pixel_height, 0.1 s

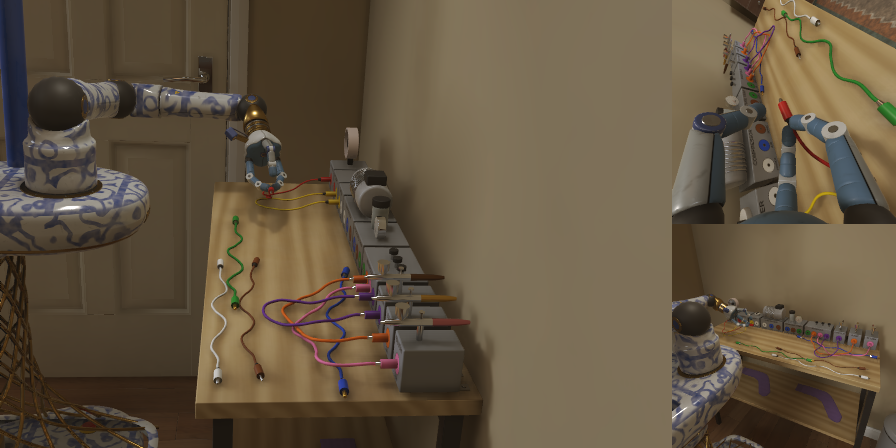R -113 549 1711, 27 46 -85, -13 89 44, 24, tips 0 -32 147, 7 12 146, -8 12 146. Base. Camera 660, 2 35 94, 100 -6 0

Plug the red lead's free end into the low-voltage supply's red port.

R273170132492484497496t500500499i490501495m509498496 B500500500
